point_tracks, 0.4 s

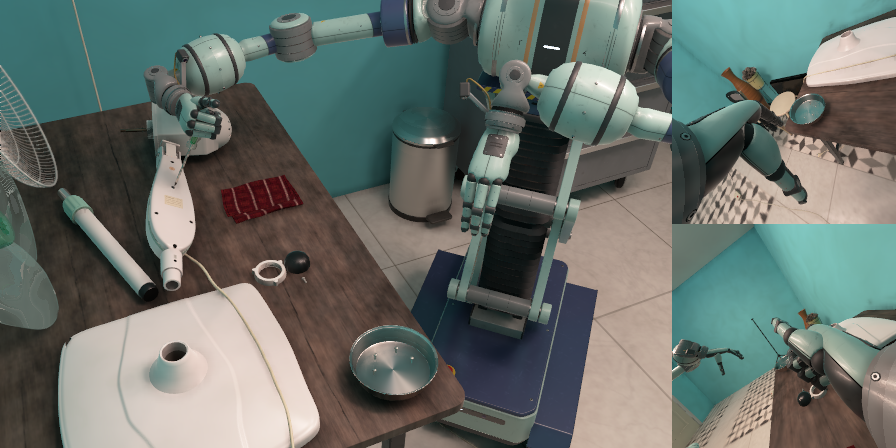R -201 -192 1407, 94 34 4, -13 47 -87, 0, tips 68 94 80, 22 39 61, 5 38 58, -12 34 51. L 243 -31 1222, 0 77 64, 37 -59 71, 96, tips 15 12 123, 21 -106 124, 4 -106 125, -13 -107 122. Camera 982, 0 -77 -64
0: (176.4, 105.7, 1.403)
1: (235.0, 124.6, 1.416)
2: (232.4, 128.1, 1.399)
3: (0.068, 0.094, 0.080)
4: (0.022, 0.039, 0.061)
5: (0.005, 0.038, 0.058)
6: (-0.012, 0.034, 0.051)
10: (485.1, 146.8, 1.146)
11: (483.5, 186.5, 1.263)
12: (467.9, 225.1, 1.181)
13: (0.015, 0.012, 0.123)
14: (0.021, -0.106, 0.124)
15: (0.004, -0.106, 0.125)
16: (-0.013, -0.107, 0.122)

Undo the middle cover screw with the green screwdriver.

0: (174.3, 103.4, 1.409)
1: (228.7, 126.1, 1.396)
2: (223.7, 128.8, 1.379)
3: (0.064, 0.096, 0.080)
4: (0.022, 0.044, 0.057)
5: (0.005, 0.043, 0.053)
6: (-0.013, 0.039, 0.047)
10: (485.1, 147.1, 1.146)
11: (483.5, 186.7, 1.264)
12: (467.9, 225.4, 1.181)
